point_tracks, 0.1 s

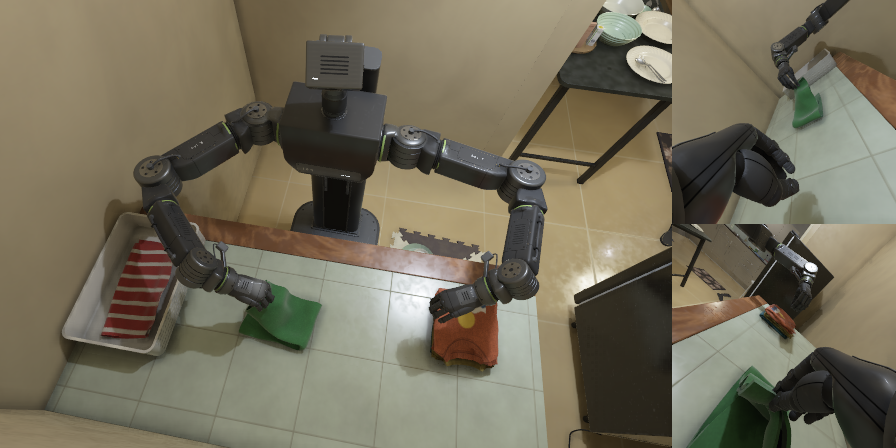R -178 184 943, 20 50 84, 95 11 -29, 0, tips 15 35 106, 19 45 106, 4 44 107, -11 38 103, -23 39 92. L 251 203 912, -28 50 82, 93 -7 35, 6, tips 12 -30 104, 18 -48 105, 3 -49 105, -11 -49 102, -23 -51 92. Base. Camera 1909, 2 -46 -89
0: (246.3, 277.7, 0.841)
1: (261.6, 294.6, 0.945)
2: (268.7, 295.9, 0.940)
3: (0.015, 0.035, 0.106)
4: (0.019, 0.045, 0.106)
5: (0.004, 0.044, 0.107)
6: (-0.011, 0.038, 0.103)
7: (-0.023, 0.039, 0.092)
10: (463.7, 288.0, 0.814)
11: (440.8, 304.3, 0.917)
12: (432.0, 305.9, 0.908)
13: (0.012, -0.030, 0.104)
14: (0.018, -0.048, 0.105)
15: (0.003, -0.049, 0.105)
16: (-0.011, -0.049, 0.102)
17: (-0.023, -0.051, 0.092)
base: (0.000, 0.000, 0.000)

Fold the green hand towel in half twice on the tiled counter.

0: (254.7, 277.0, 0.821)
1: (268.5, 294.3, 0.926)
2: (275.8, 295.6, 0.920)
3: (0.016, 0.063, 0.094)
4: (0.016, 0.028, 0.099)
5: (0.004, 0.034, 0.102)
7: (-0.023, 0.040, 0.092)
10: (463.7, 288.0, 0.814)
11: (440.7, 304.3, 0.917)
12: (432.0, 305.9, 0.908)
13: (0.012, -0.030, 0.105)
15: (0.003, -0.048, 0.105)
